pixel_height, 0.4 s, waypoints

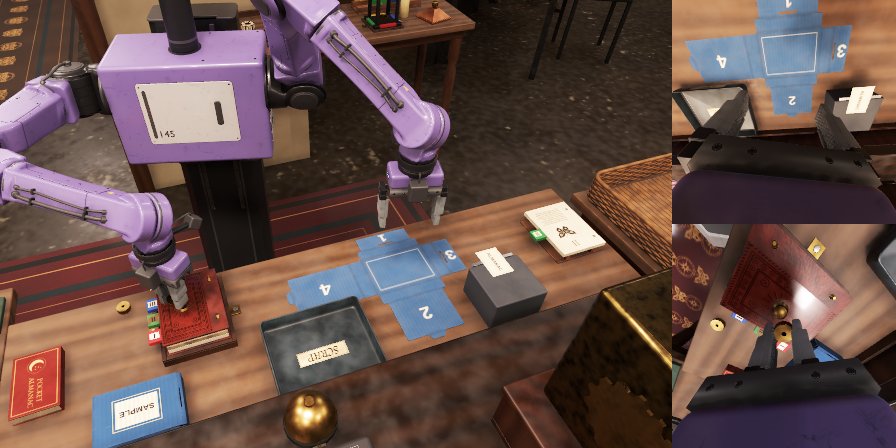R -311 761 591, 0 100 -1, 92 -1 -40, 24. L 141 667 713, 0 100 0, 100 0 7, 94. Base. Camera 869, 0 69 72, 100 0 0

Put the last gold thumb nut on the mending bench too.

R087290097501527500476 L408216202500500500500 B500500500
